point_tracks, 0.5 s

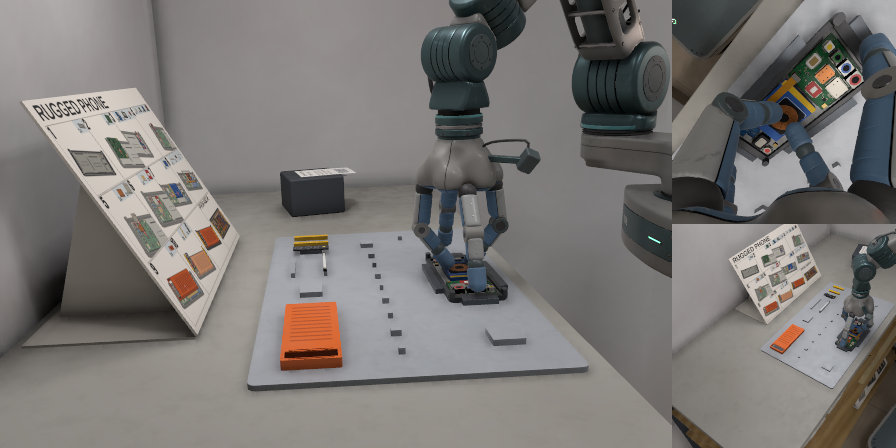R 165 43 844, 5 97 24, -100 6 -2, 12, tips 0 -15 157, 98 0 156, 0 15 157, -97 0 156. Camera 286, -4 -97 -24
0: (458.0, 165.9, 0.816)
1: (470.2, 254.3, 0.845)
2: (446.6, 255.7, 0.844)
3: (0.000, -0.015, 0.157)
4: (0.098, 0.000, 0.156)
5: (0.000, 0.015, 0.157)
6: (-0.097, 0.000, 0.156)

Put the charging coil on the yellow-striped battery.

0: (458.3, 166.0, 0.815)
1: (473.4, 254.2, 0.845)
2: (443.9, 256.0, 0.844)
3: (0.000, -0.019, 0.158)
4: (0.119, 0.000, 0.142)
5: (0.000, 0.019, 0.157)
6: (-0.121, 0.000, 0.140)
